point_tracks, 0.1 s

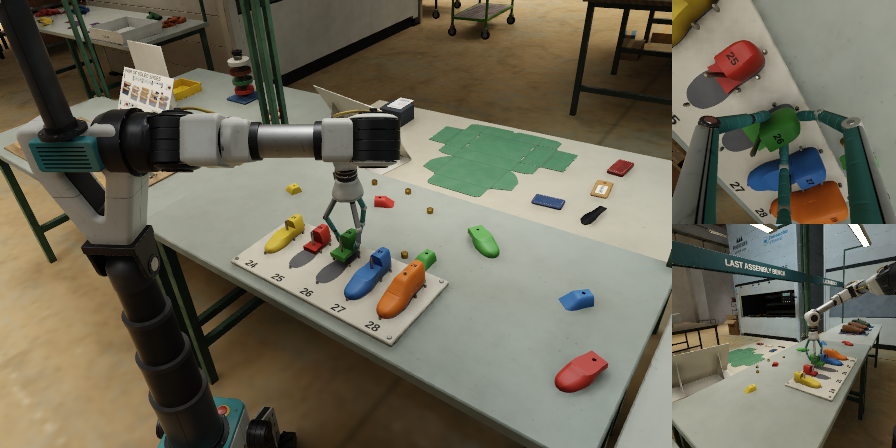R 44 45 1500, 8 83 55, 98 3 -19, 46, tips 0 -30 199, 24 14 199, -26 15 199. Base. Camera 954, -10 -82 -57
0: (347.6, 203.1, 1.434)
1: (339.1, 238.5, 1.506)
2: (361.9, 239.3, 1.494)
3: (0.000, -0.030, 0.199)
4: (0.024, 0.014, 0.199)
5: (-0.026, 0.015, 0.199)
base: (0.000, 0.000, 0.000)

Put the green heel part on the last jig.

0: (347.6, 204.0, 1.435)
1: (341.7, 239.5, 1.505)
2: (359.3, 240.1, 1.496)
3: (0.000, -0.016, 0.196)
4: (0.008, 0.005, 0.194)
5: (-0.010, 0.004, 0.194)
